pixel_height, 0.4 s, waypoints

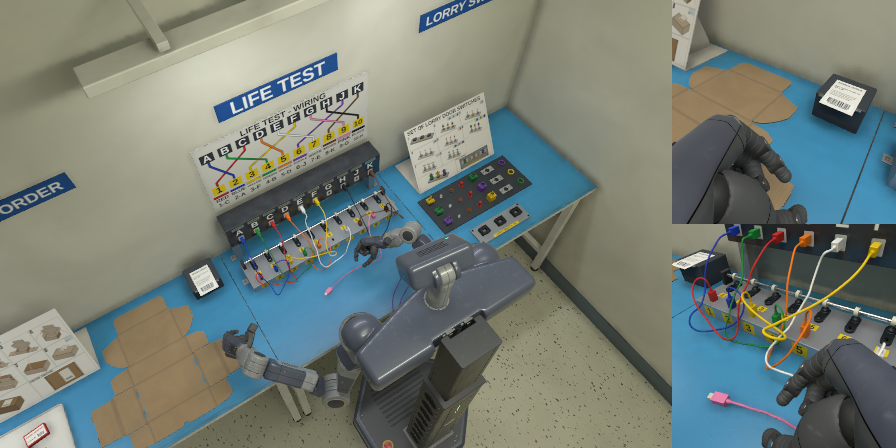R 16 1729 944, -42 77 -48, -75 0 66, 12, tips 15 28 124, 15 66 125, 7 43 74, -10 40 66, -21 39 60. L -404 1679 647, 10 77 63, 99 0 -16, 12, tips 15 -28 125, 15 -66 125, 7 -43 74, -10 -40 66, -22 -40 59. Base. Camera 1855, -4 84 54, 100 5 0

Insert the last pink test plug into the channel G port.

R338274095500501501499t499501500i500500500m500500500r500500500l500500500 L240332176500500500501t500500500i500500500m500500500r500500500l500500500 B500500500
